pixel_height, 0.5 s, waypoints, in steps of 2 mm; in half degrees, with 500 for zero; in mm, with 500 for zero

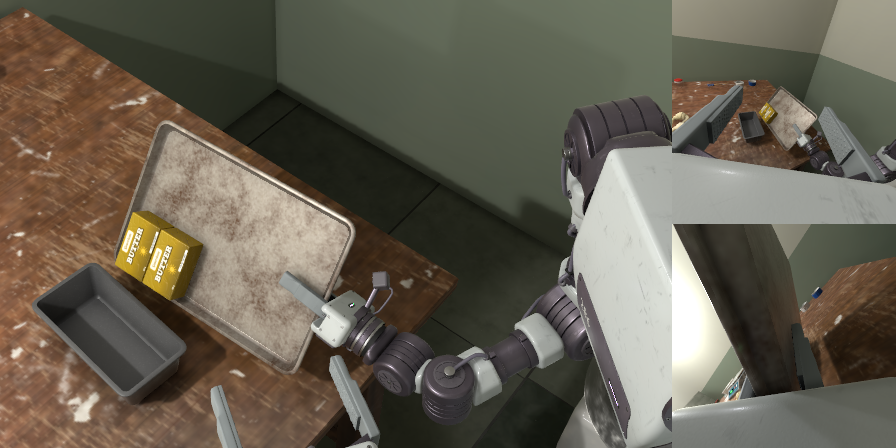R -40 1069 805, -79 -17 59, 40 60 70, 21. L -26 710 403, -35 7 94, 94 7 34, 104. Camera 2093, 3 76 65, 100 -4 0

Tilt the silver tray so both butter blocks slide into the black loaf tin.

R275271527505500506479 L281387692500500500500
